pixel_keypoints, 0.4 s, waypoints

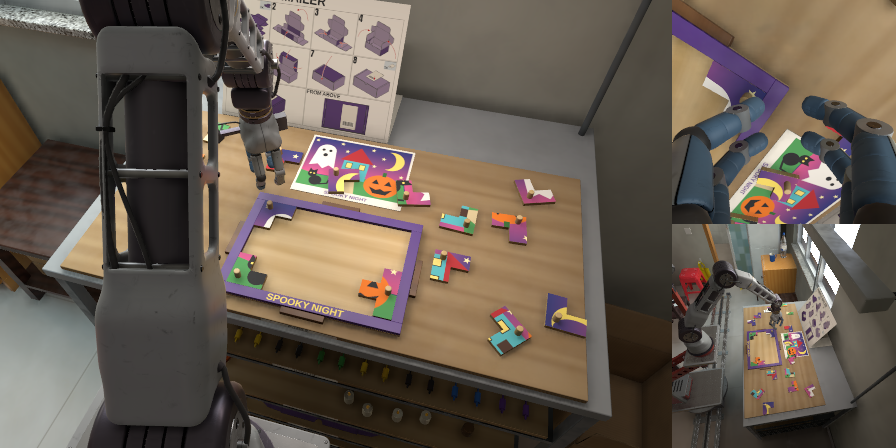R -140 -104 1001, 1 62 79, -34 -74 58, 32, tips 19 -24 147, 18 24 147, -18 24 147, -18 -24 147. Base. Camera 1677, -1 -63 -78

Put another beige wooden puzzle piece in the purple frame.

R387288590399367584396347579t500499500i500500500m500499500r500501500
